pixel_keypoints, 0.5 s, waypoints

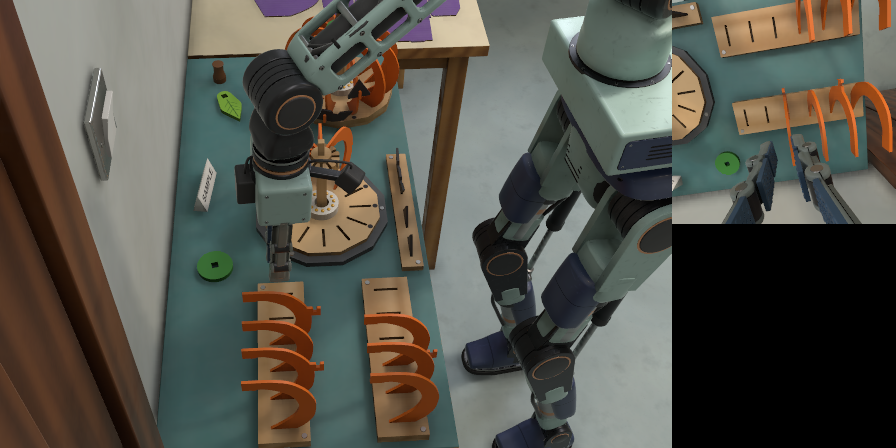R -75 45 1069, -7 65 76, 17 76 -63, 20. Base. Camera 1848, 1 -65 -76

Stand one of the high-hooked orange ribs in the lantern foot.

R444480508441552507442589507 B500500500
